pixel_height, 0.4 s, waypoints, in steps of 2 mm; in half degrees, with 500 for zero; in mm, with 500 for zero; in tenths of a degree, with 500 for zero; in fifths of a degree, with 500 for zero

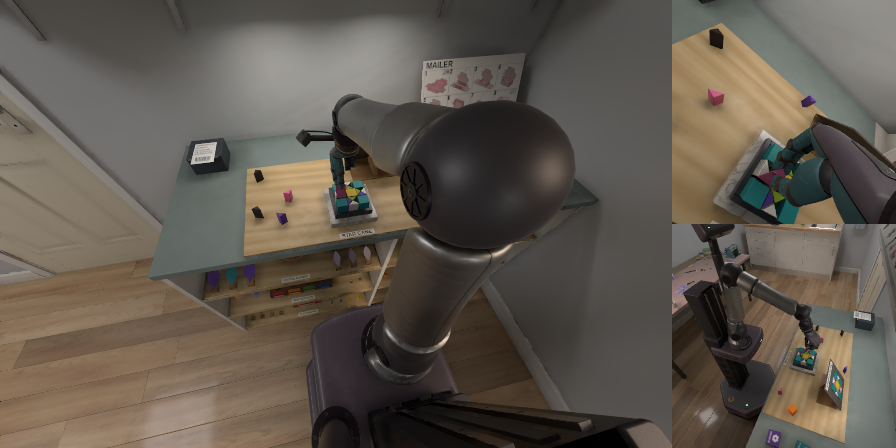R 12 476 488, 8 96 -26, -19 28 94, 4, tips 15 36 124, 23 54 125, 7 56 126, -10 43 56, -22 42 51. Base. Head -12 54. Camera 1418, 0 81 58, 100 0 0

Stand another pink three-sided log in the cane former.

R339184470510500502496t500511497i499496499m499493497r500500500l501500500 B500500500
